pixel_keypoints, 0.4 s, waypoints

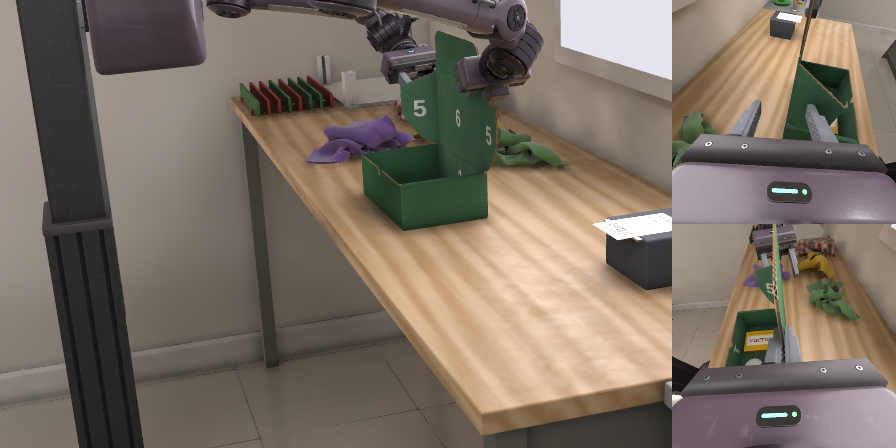R 237 -230 1796, -18 17 97, 97 -15 20, 3. L 188 -253 2024, 40 66 -63, -91 20 -37, 61. Base. Camera 585, -7 -95 -31

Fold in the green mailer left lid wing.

R659273501632305502642304501 L581258473590315474613311464 B500500500
